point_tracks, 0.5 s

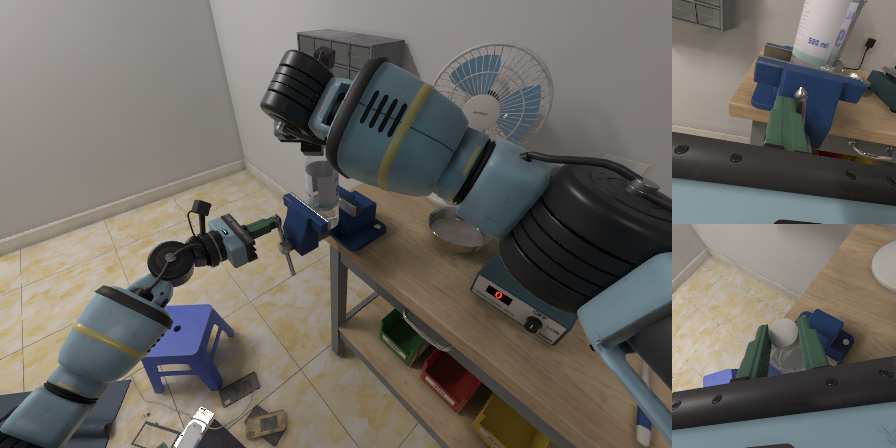R -29 -159 540, 6 -5 100, 100 3 -6, 30. L -132 -4 621, 76 -37 54, 65 49 -58, 0. Camera 494, 0 -77 -64
0: (309.8, 118.8, 0.420)
1: (306.3, 138.4, 0.541)
2: (332.6, 138.8, 0.538)
10: (219.8, 243.6, 0.556)
11: (276.3, 223.3, 0.615)
12: (271.4, 218.8, 0.627)

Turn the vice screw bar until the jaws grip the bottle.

0: (309.1, 119.7, 0.420)
1: (313.6, 139.2, 0.540)
2: (324.2, 139.4, 0.539)
10: (225.1, 248.4, 0.534)
11: (283.2, 226.8, 0.593)
12: (277.9, 222.0, 0.605)
